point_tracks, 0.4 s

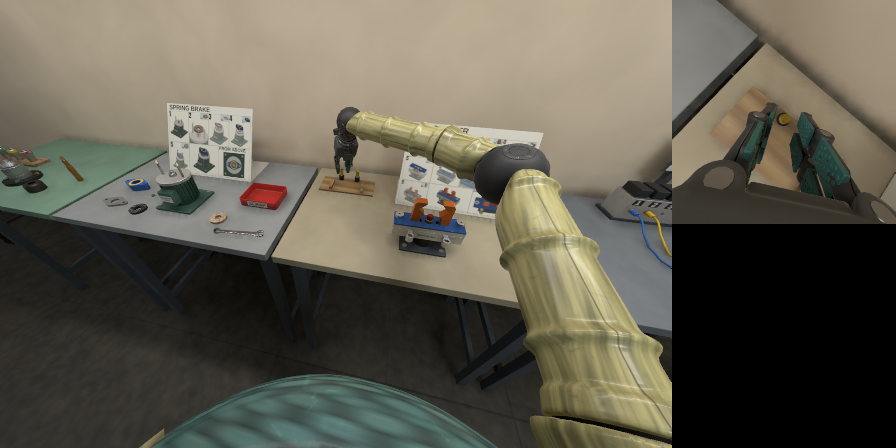R 27 -244 944, -8 39 92, 98 -13 14, 30. Base. Camera 531, 0 -74 -67
0: (344.8, 144.8, 0.834)
1: (335.7, 165.6, 0.940)
2: (347.2, 164.5, 0.947)
base: (0.000, 0.000, 0.000)

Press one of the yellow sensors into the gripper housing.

0: (345.0, 152.3, 0.854)
1: (336.0, 171.9, 0.961)
2: (347.3, 170.8, 0.967)
